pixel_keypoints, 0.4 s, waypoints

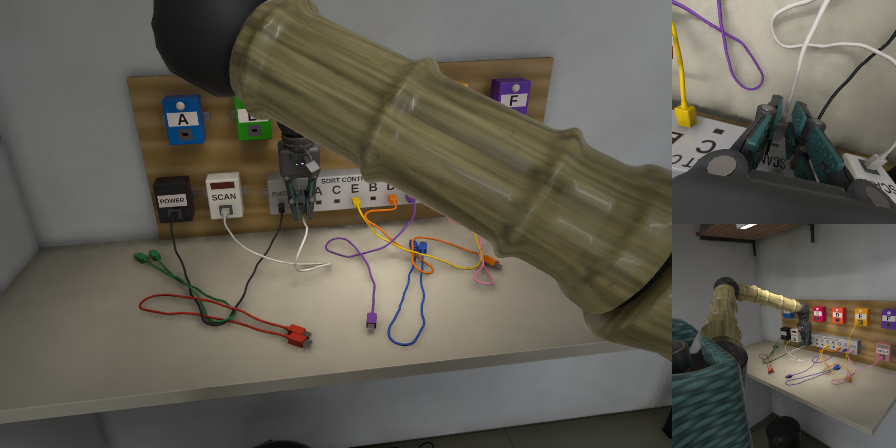R -73 -36 1035, 1 83 56, -99 8 -10, 16. Base. Camera 527, -3 -90 -44

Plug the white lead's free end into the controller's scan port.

R461396509469471508460472510 B500500500
